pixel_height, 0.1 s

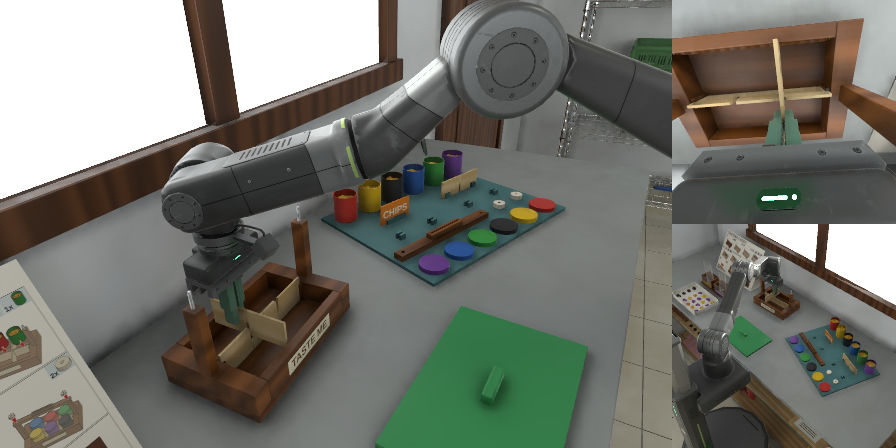R -178 446 550, 0 100 0, -47 0 -88, 3. Base. Camera 526, -3 48 88, 100 5 0

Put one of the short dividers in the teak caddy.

R234315075500500499497 B500500500
